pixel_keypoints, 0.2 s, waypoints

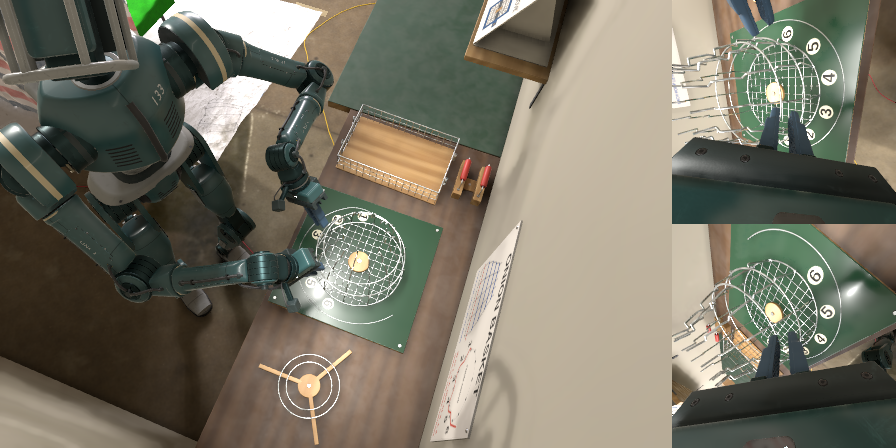R -49 109 1209, 49 8 87, -76 53 38, 13. L -40 -7 1261, 41 71 58, -66 -22 72, 13. Base. Camera 1297, 3 -42 -91

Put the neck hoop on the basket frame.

R441594492477587490464598493 L450461493467511492476516492 B500500500
